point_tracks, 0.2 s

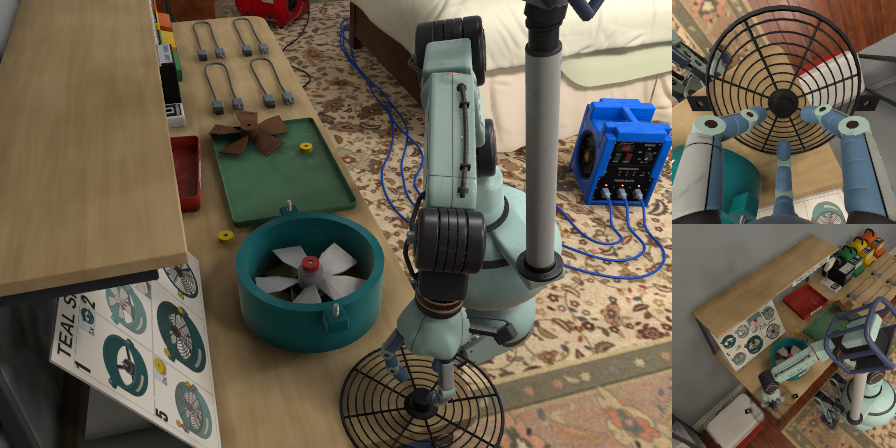R 125 215 862, -2 78 63, -68 45 -58, 45, tips 0 -30 146, 26 15 147, -27 15 147. Base. Camera 772, 1 -78 -62
0: (434.4, 317.9, 0.787)
1: (437.7, 363.0, 0.880)
2: (410.4, 390.5, 0.843)
3: (0.000, -0.030, 0.146)
4: (0.026, 0.015, 0.147)
5: (-0.027, 0.015, 0.147)
base: (0.000, 0.000, 0.000)

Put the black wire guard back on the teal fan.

0: (434.0, 317.2, 0.787)
1: (437.5, 362.8, 0.881)
2: (410.2, 390.2, 0.843)
5: (-0.026, 0.016, 0.147)
